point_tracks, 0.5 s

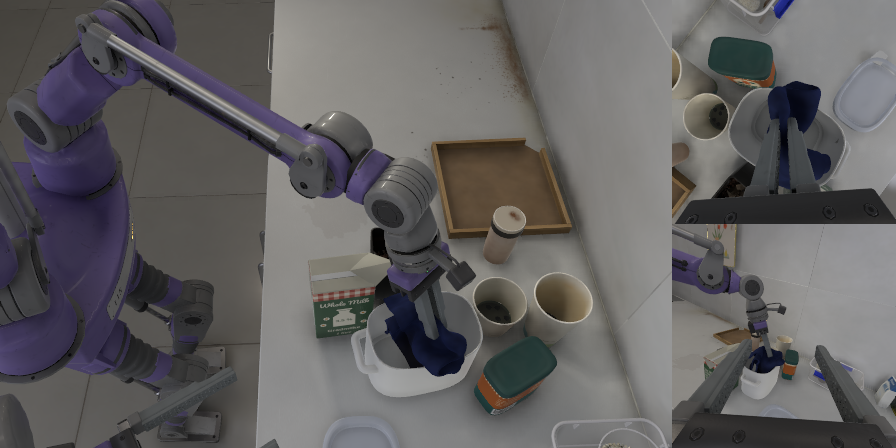R -91 188 574, 83 -41 37, 55 62 -56, 80. L 142 146 828, 27 75 60, -71 57 -40, 8. Camera 917, -1 -57 -82
0: (126.6, 483.1, 0.530)
1: (221.3, 374.6, 0.602)
2: (268.2, 455.7, 0.545)
10: (418.8, 265.3, 0.756)
11: (428.3, 331.4, 0.822)
12: (440.9, 318.8, 0.833)

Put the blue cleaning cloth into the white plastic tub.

0: (126.7, 483.2, 0.530)
1: (221.4, 374.7, 0.602)
2: (268.3, 455.7, 0.546)
10: (419.8, 301.2, 0.818)
11: (422.1, 354.4, 0.894)
12: (432.8, 343.6, 0.904)
